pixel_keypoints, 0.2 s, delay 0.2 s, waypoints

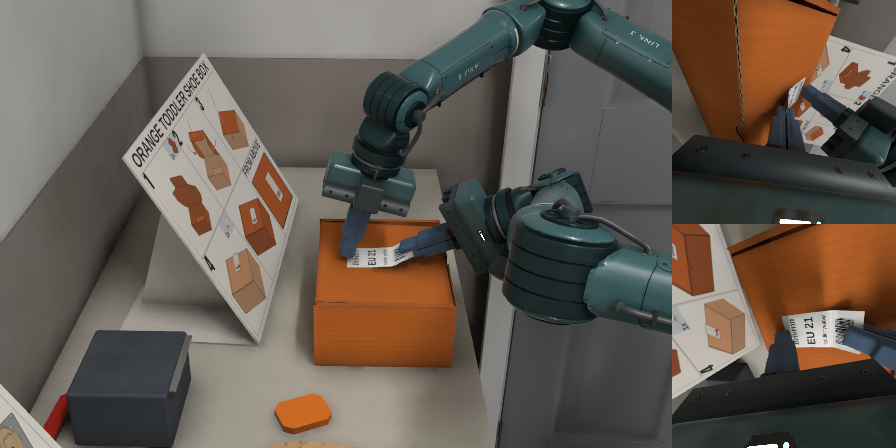R 16 30 1086, -26 85 46, 96 24 10, 0. L 99 32 1086, -83 30 47, -50 -77 -39, 0. Base. Camera 655, 0 -88 -48

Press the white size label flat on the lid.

R537420504504535503519541503 L656496501570529501577542500 B500501500
